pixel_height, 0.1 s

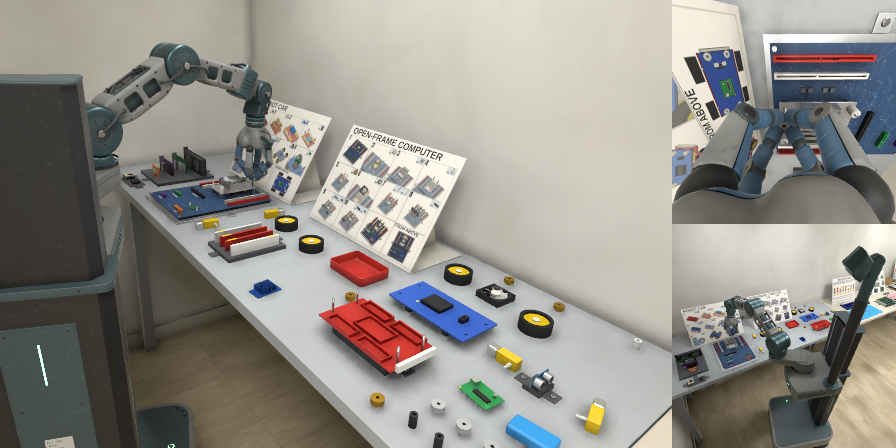R -242 479 1530, -7 99 9, -99 -8 14, 8, tips 0 -13 157, 14 0 157, 0 14 157, -13 0 157. Base. Camera 558, 2 39 92, 100 -5 0

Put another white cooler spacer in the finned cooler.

R252174076500500500492t500509495i485499491m501487493r514499493 B500500500
